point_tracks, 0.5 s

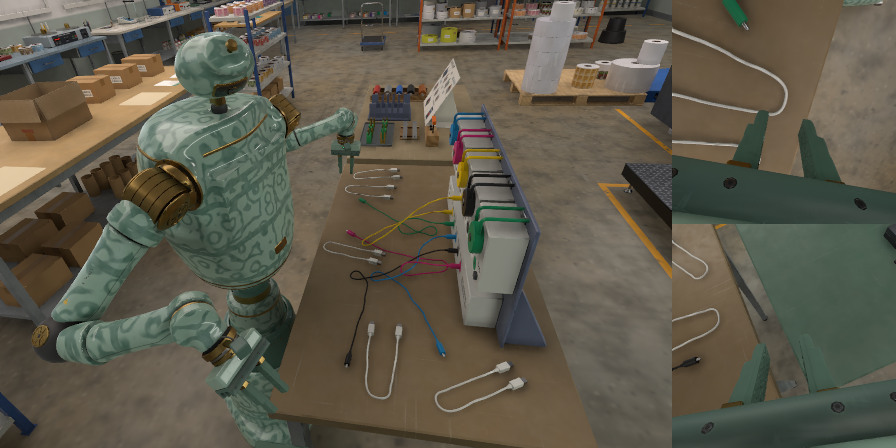R -110 315 691, 65 73 20, -39 55 -74, 32. L 41 -219 1544, 3 84 54, -98 -7 16, 32. Base. Camera 1674, -5 -81 -58
0: (228.3, 351.7, 0.667)
1: (281.7, 383.3, 0.710)
2: (267.2, 408.4, 0.672)
10: (344.8, 141.1, 1.478)
11: (338.8, 169.0, 1.548)
12: (351.6, 169.6, 1.540)
base: (0.000, 0.000, 0.000)

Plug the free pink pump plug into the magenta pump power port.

0: (228.3, 351.7, 0.667)
1: (281.7, 383.3, 0.710)
2: (267.3, 408.4, 0.672)
10: (343.0, 145.9, 1.454)
11: (336.6, 174.1, 1.522)
12: (349.0, 175.8, 1.507)
